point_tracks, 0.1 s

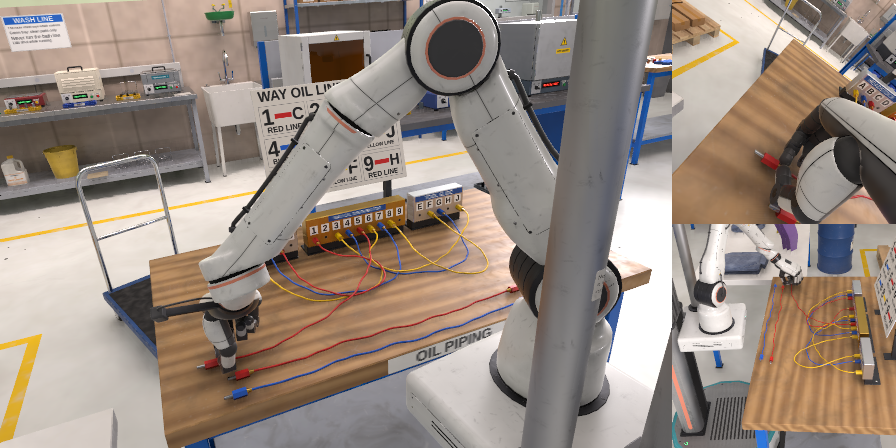R -210 261 887, 2 92 39, -36 -36 86, 0, tips 24 54 154, 27 75 156, 9 61 102, -14 57 91, -30 56 82. Base. Camera 590, -6 -91 -41
0: (216.7, 306.7, 0.841)
1: (224.7, 364.1, 0.879)
2: (223.1, 357.6, 0.896)
3: (0.024, 0.054, 0.154)
4: (0.027, 0.075, 0.156)
5: (0.009, 0.061, 0.102)
6: (-0.014, 0.057, 0.091)
7: (-0.030, 0.056, 0.082)
base: (0.000, 0.000, 0.000)

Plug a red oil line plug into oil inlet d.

0: (214.6, 299.6, 0.835)
1: (222.9, 357.7, 0.873)
2: (221.2, 351.3, 0.890)
3: (0.025, 0.057, 0.153)
4: (0.027, 0.072, 0.154)
5: (0.009, 0.061, 0.097)
6: (-0.014, 0.057, 0.087)
7: (-0.029, 0.057, 0.078)
